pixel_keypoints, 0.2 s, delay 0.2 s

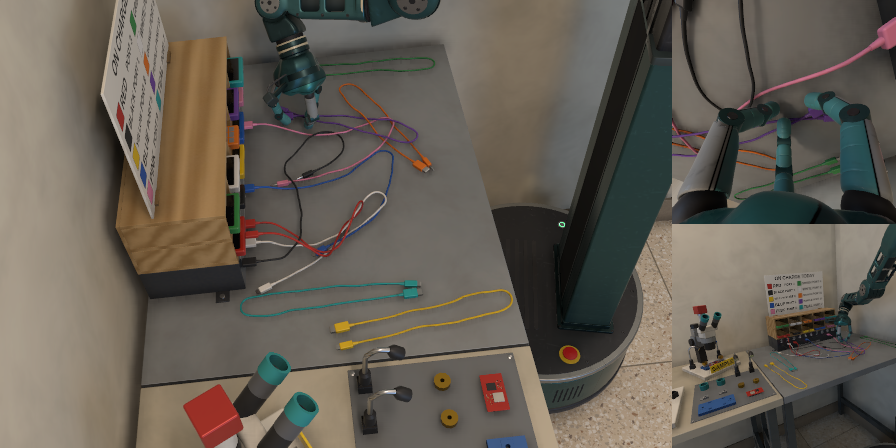R -63 -214 1496, 6 62 78, -45 -68 58, 27, tips 0 -15 153, 32 18 154, -12 7 152. Base. Camera 1058, -6 -62 -78

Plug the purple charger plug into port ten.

R471260495471342495460316495t500500500i499500499m500500500 B500500500
